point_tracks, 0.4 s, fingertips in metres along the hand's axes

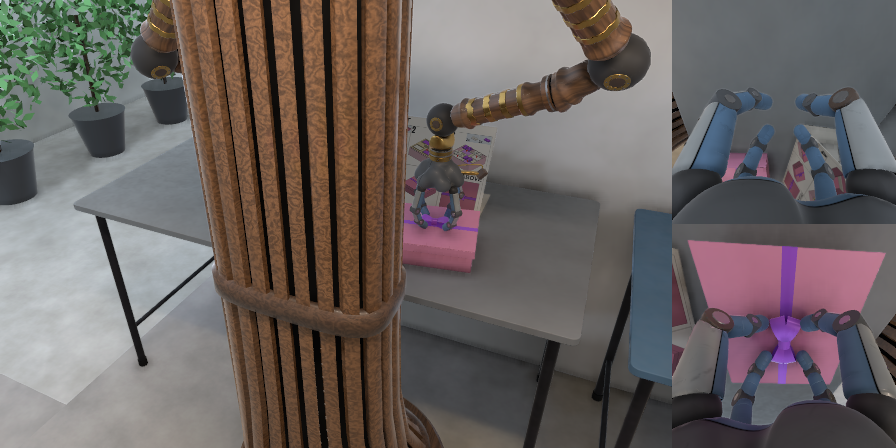R 275 -16 1489, 3 86 51, -85 29 -44, 65, tips 0 -43 179, 43 2 178, 1 41 178, -41 0 178. L -99 -236 1691, 3 86 52, -49 -44 75, 52, tips 0 36 179, 36 0 179, 0 -36 179, -36 0 179. Base. Camera 858, -3 -86 -52
0: (437.8, 177.8, 1.428)
1: (446.7, 212.9, 1.507)
2: (423.0, 221.6, 1.470)
3 thumb: (0.000, -0.043, 0.179)
4 index: (0.043, 0.002, 0.178)
5 middle: (0.001, 0.041, 0.178)
6 ring: (-0.041, 0.000, 0.178)
10: (301.0, 110.4, 1.629)
11: (298.4, 143.6, 1.718)
12: (308.7, 151.3, 1.664)
13 thumb: (0.000, 0.036, 0.179)
14 index: (0.036, 0.000, 0.179)
15 middle: (0.000, -0.036, 0.179)
16 ring: (-0.036, 0.000, 0.179)
base: (0.000, 0.000, 0.000)

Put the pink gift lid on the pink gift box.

3 thumb: (0.000, -0.043, 0.178)
4 index: (0.042, 0.001, 0.178)
5 middle: (0.001, 0.043, 0.179)
6 ring: (-0.042, 0.000, 0.179)
10: (301.0, 110.5, 1.629)
11: (298.3, 143.6, 1.718)
12: (308.7, 151.3, 1.664)
16 ring: (-0.037, 0.000, 0.179)
